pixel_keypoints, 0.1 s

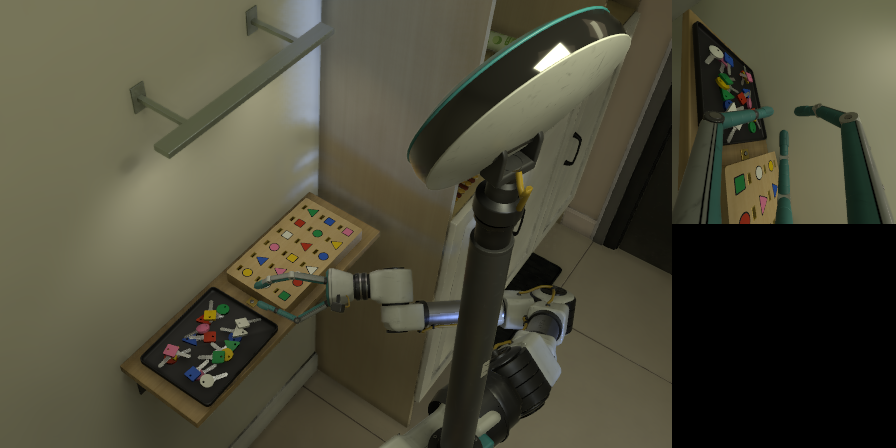R -163 148 1731, -100 6 6, -5 -100 7, 38, tips 0 -25 199, 22 12 199, -22 13 199. Base. Camera 1514, 3 -67 -74

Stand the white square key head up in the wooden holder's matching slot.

R468594493417623500419584517t500499500i501500501m500500500 B500500500
